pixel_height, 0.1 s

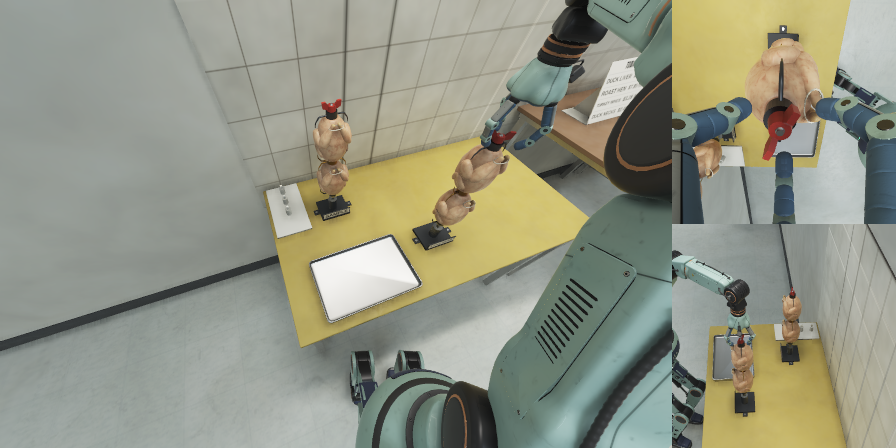R 376 311 450, -1 100 0, -15 0 -99, 63, tips 0 -40 146, 34 20 146, -34 20 147. Base. Head 0 56. Camera 754, 0 83 56, 100 0 0

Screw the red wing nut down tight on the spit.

R501134446500482500499t500500500i501500500m500500500
